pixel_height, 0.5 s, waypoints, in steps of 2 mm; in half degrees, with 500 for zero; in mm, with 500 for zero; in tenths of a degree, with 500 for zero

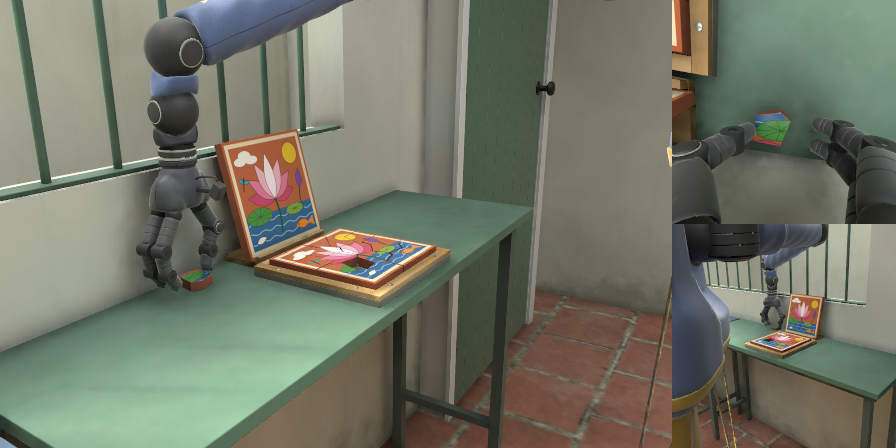R -257 353 942, -1 100 -1, -47 -1 -88, 71, tips 0 -48 174, 15 46 175, -15 45 175. Base. Camera 1189, -1 28 96, 100 2 0

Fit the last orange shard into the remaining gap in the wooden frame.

R193260423500529500479t500510488i500488485m500489485 B500500500
